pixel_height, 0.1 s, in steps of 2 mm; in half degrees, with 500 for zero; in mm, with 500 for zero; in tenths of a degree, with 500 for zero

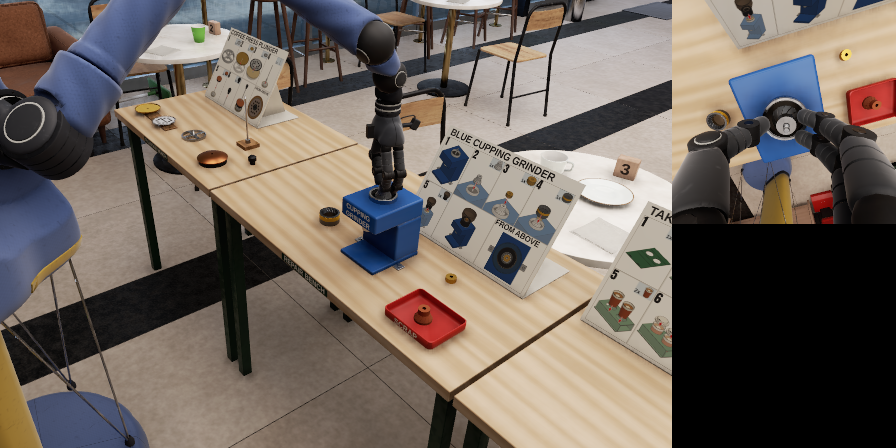R 133 691 1287, 1 100 -4, 31 -4 -95, 34, tips 0 -30 178, 15 27 178, -15 26 178. Base. Camera 1683, 1 53 84, 100 -2 0

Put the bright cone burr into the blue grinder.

R386171510501501497503t500499499i500502500m500503500 B500500500
